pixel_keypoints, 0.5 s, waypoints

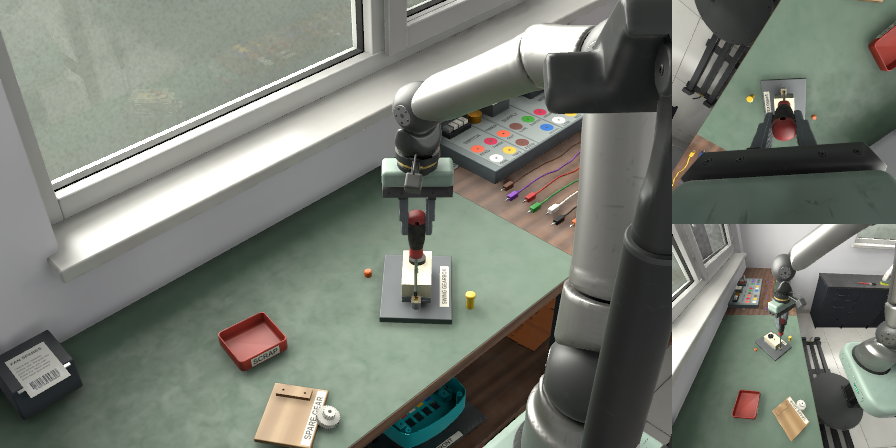R 134 3 1334, 5 80 60, -100 0 8, 28. Base. Camera 1026, -6 -79 -61

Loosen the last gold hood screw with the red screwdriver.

R580411500584511491574491510 B500501500
